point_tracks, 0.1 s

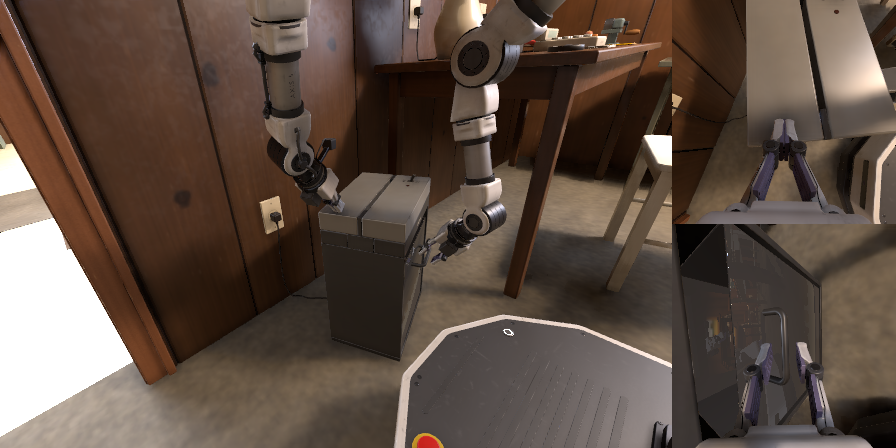R 263 85 848, -28 46 84, 79 61 -7, 30. L 4 -45 736, 40 39 83, 85 19 -49, 0. Camera 770, -7 -88 -46
0: (455.6, 235.1, 0.747)
1: (421.9, 247.8, 0.850)
2: (436.4, 258.9, 0.846)
10: (314.0, 179.1, 0.636)
11: (340.0, 205.2, 0.731)
12: (333.0, 203.9, 0.741)

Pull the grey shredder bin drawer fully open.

0: (451.8, 237.6, 0.760)
1: (419.1, 250.0, 0.863)
2: (433.4, 260.9, 0.859)
10: (315.0, 181.9, 0.639)
11: (340.6, 208.1, 0.733)
12: (333.5, 206.7, 0.743)
